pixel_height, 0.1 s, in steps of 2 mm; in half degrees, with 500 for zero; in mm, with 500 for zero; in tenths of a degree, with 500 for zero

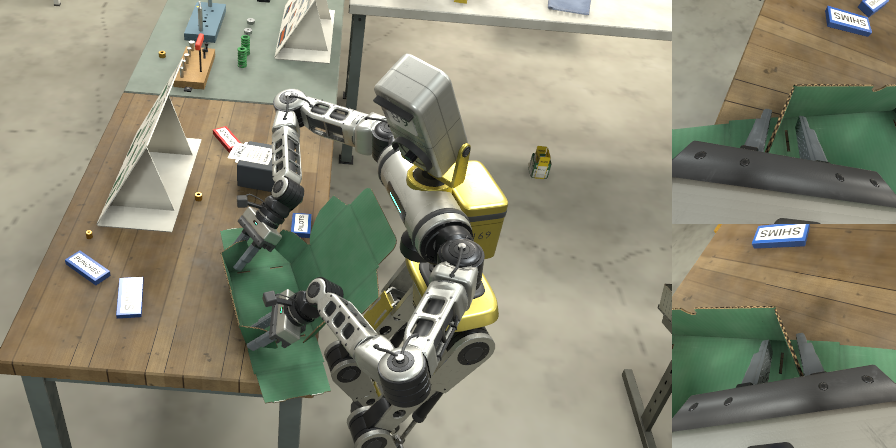R -150 1303 1385, -57 72 -40, -52 6 85, 35. L -84 1302 1145, -69 73 5, 1 -6 100, 35. Base. Camera 2199, 5 65 76, 100 -7 0

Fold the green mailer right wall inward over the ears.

R234258449496484499508 L254337449503517501507 B500500500
